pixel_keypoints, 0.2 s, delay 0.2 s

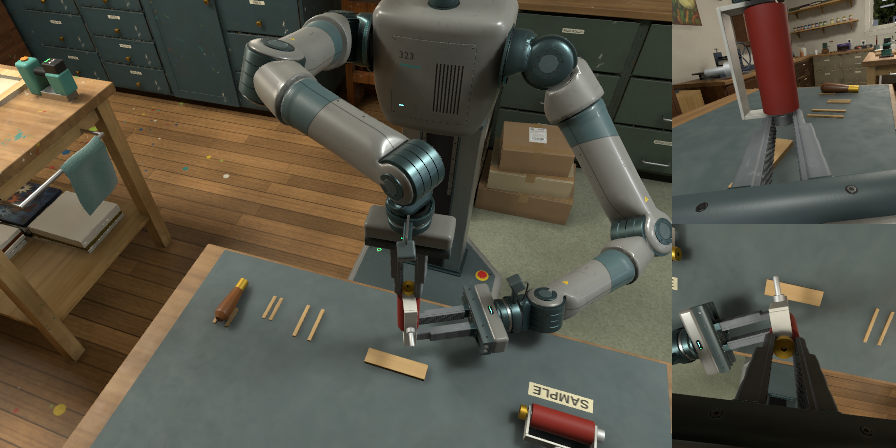R 124 107 854, 10 68 73, -95 -15 27, 22. L 142 198 951, -99 13 -2, -11 -72 69, 21. Camera 915, -7 -69 -72

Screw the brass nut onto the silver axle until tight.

R572522501573603493568580507 L634641500572646492574659507
